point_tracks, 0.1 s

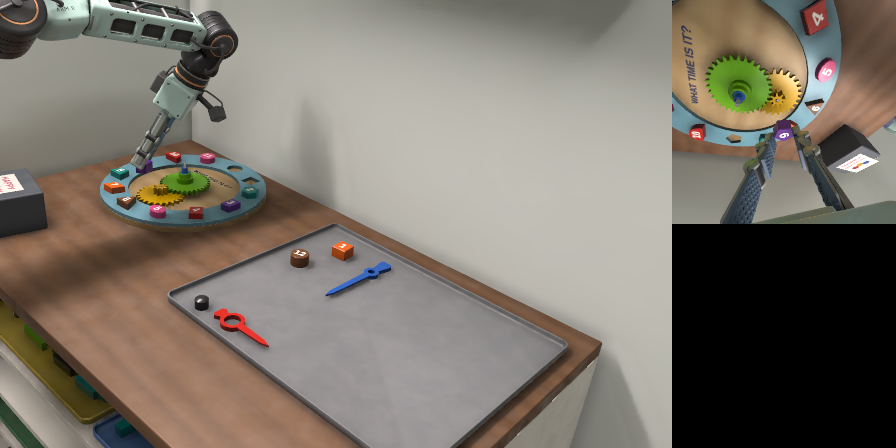R -373 -136 1361, -56 71 42, -11 44 -89, 30. Base. Camera 639, 8 -88 -46
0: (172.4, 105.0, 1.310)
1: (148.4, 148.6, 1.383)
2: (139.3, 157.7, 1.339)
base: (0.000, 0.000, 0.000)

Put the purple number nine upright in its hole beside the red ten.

0: (166.8, 100.4, 1.344)
1: (146.4, 143.0, 1.419)
2: (140.1, 146.3, 1.401)
